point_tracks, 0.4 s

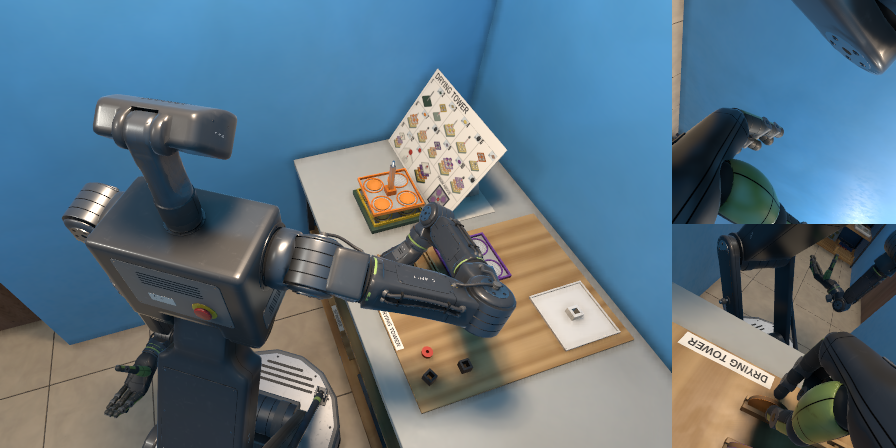R 157 169 1149, 7 76 64, -96 24 -18, 0, tips 15 35 124, 16 58 126, 7 43 74, -10 40 66, -22 39 60. L -565 432 1150, -34 -4 -94, 7 -100 2, 96, tips 15 12 123, 21 -106 124, 4 -106 125, -13 -107 122, -28 -104 102. Base. Camera 1854, -1 -64 -77
0: (396.6, 255.2, 1.072)
1: (399.4, 287.5, 1.151)
2: (392.1, 289.5, 1.147)
3: (0.015, 0.035, 0.124)
4: (0.016, 0.058, 0.126)
5: (0.007, 0.043, 0.074)
6: (-0.010, 0.040, 0.066)
7: (-0.022, 0.039, 0.060)
10: (150.8, 376.5, 1.262)
11: (118.5, 367.3, 1.150)
12: (115.2, 412.3, 1.149)
13: (0.015, 0.012, 0.123)
14: (0.021, -0.106, 0.124)
15: (0.004, -0.106, 0.125)
16: (-0.013, -0.107, 0.122)
17: (-0.028, -0.104, 0.102)
base: (0.000, 0.000, 0.000)

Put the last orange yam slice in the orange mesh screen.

0: (396.1, 257.1, 1.078)
1: (398.9, 288.9, 1.157)
2: (391.8, 291.0, 1.154)
3: (0.015, 0.042, 0.125)
4: (0.017, 0.051, 0.126)
5: (0.006, 0.043, 0.074)
7: (-0.021, 0.039, 0.060)
10: (150.8, 376.6, 1.262)
11: (118.6, 367.3, 1.151)
12: (115.2, 412.3, 1.148)
